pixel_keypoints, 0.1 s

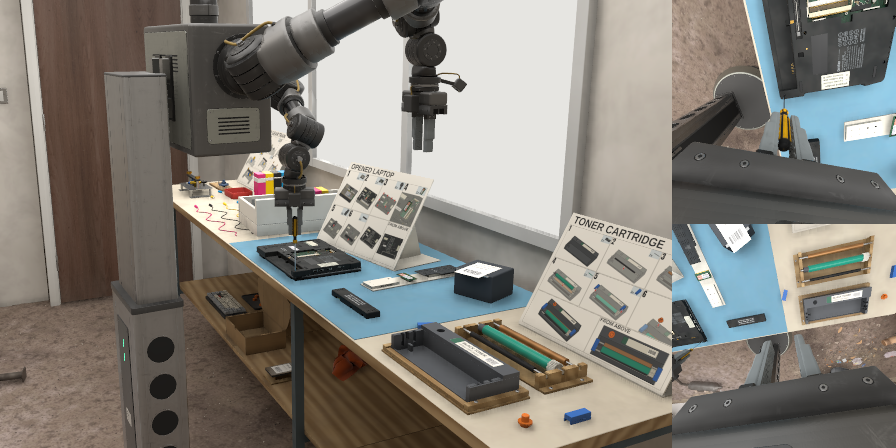R 194 -176 1616, 0 97 24, 48 21 -85, 30. L -116 17 2034, 0 97 24, 100 -1 7, 14. Base. Camera 1457, 0 -97 -24

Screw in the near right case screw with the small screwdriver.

R587301500 L457447500460510498454508503 B500500500
